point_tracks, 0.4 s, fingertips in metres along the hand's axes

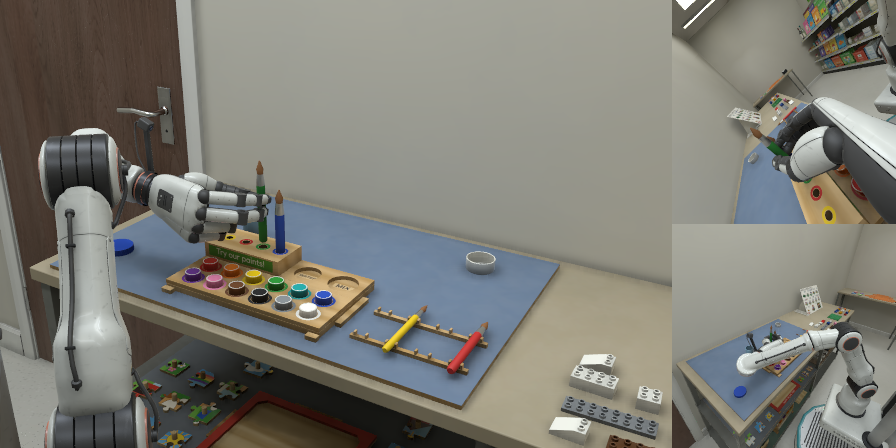R -146 -41 1384, 92 7 37, 32 38 -87, 10, tips 21 51 177, 33 82 178, 9 82 178, -15 61 79, -31 60 72. Base. Camera 677, 1 -91 -41
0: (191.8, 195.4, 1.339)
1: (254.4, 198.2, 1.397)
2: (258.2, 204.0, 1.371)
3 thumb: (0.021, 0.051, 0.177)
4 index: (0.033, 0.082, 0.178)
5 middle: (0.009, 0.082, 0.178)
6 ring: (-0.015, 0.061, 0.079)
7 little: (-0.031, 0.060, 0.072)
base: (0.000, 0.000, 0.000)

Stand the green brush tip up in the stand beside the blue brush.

0: (192.2, 196.8, 1.340)
1: (255.4, 200.6, 1.394)
2: (257.9, 204.4, 1.376)
3 thumb: (0.022, 0.068, 0.171)
4 index: (0.032, 0.075, 0.175)
5 middle: (0.008, 0.074, 0.174)
6 ring: (-0.014, 0.061, 0.079)
7 little: (-0.030, 0.059, 0.072)
